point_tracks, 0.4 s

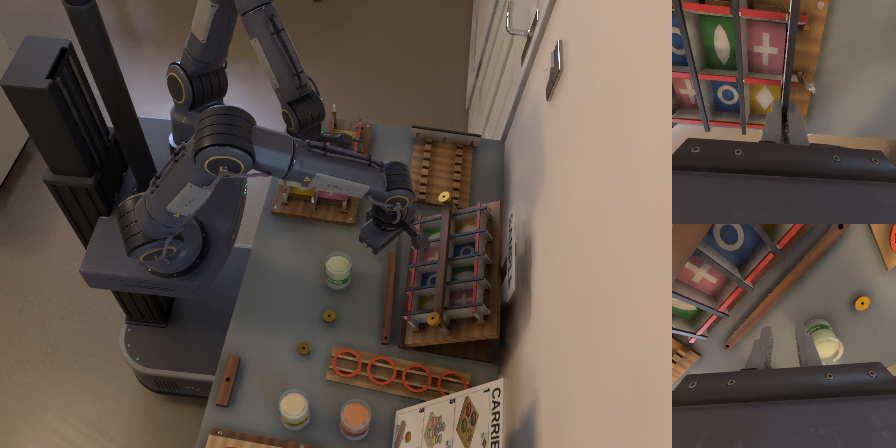R 99 56 1301, -2 55 83, -72 57 -39, 26. L -68 -102 1442, -2 55 84, -17 82 -54, 5. Base. Camera 1245, 1 -55 -83
0: (387.6, 217.6, 1.201)
1: (390.4, 243.4, 1.310)
2: (374.9, 256.5, 1.292)
10: (303.9, 144.4, 1.342)
11: (304.2, 182.9, 1.435)
12: (306.3, 174.3, 1.449)
base: (0.000, 0.000, 0.000)

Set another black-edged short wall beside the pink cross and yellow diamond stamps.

0: (387.8, 217.7, 1.201)
1: (390.5, 243.5, 1.310)
2: (375.0, 256.6, 1.292)
10: (304.1, 152.1, 1.365)
11: (305.0, 188.9, 1.459)
12: (306.6, 182.1, 1.470)
